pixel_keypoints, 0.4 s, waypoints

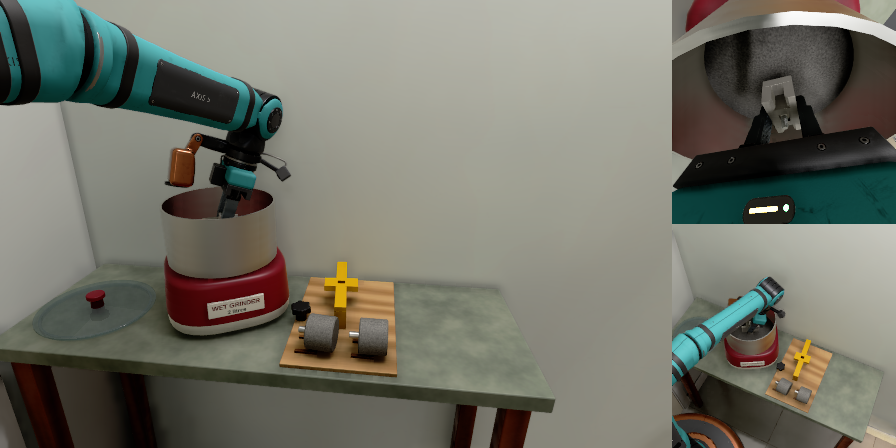R -222 2 790, -33 92 21, 39 34 -86, 33. Camera 460, 1 -93 -35

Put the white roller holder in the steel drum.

R403423506385503501388515510
